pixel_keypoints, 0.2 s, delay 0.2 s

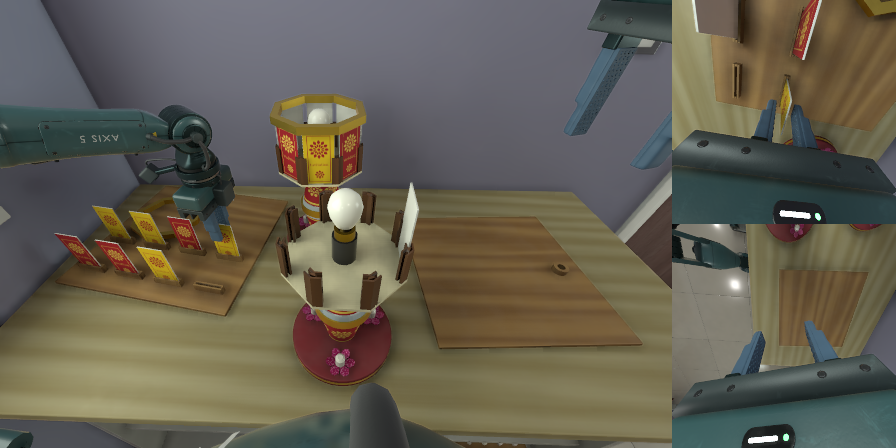R 249 -79 255, 0 75 66, -27 -64 72, 56. L -233 12 574, -1 75 66, 20 -65 74, 22. Base. Head 6 41. Camera 482, 0 -75 -66

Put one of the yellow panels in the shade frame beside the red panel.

R881115500 L366432500386502487382512515 B500500500 E500500
